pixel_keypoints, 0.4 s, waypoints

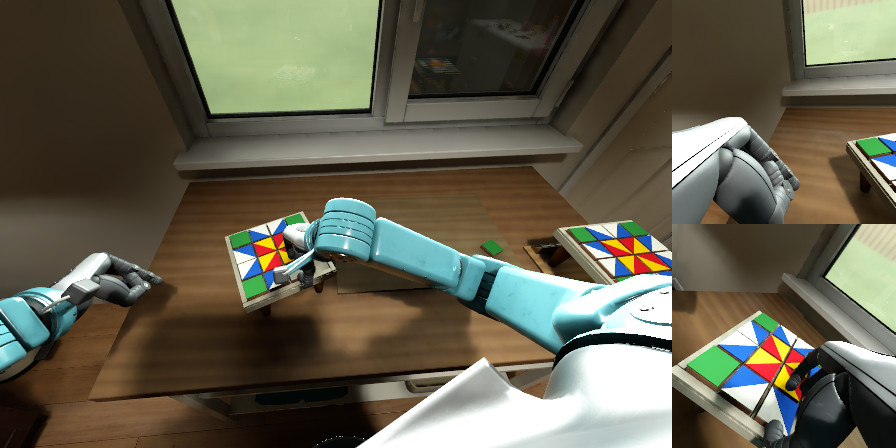R -77 88 520, -16 73 66, -44 -65 62, 25, tips 17 19 107, 17 73 108, 7 45 63. L -311 99 454, 41 30 86, 62 61 -50, 0, tips 21 -44 80, 18 -47 124, 6 -43 74. Base. Head -28 47. Camera 1337, 0 -68 -73

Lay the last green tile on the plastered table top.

R547470524533551526531522538t499498500i499504500m500499511 L227570500t501499500i500500500m500500500 B500500500 E499500
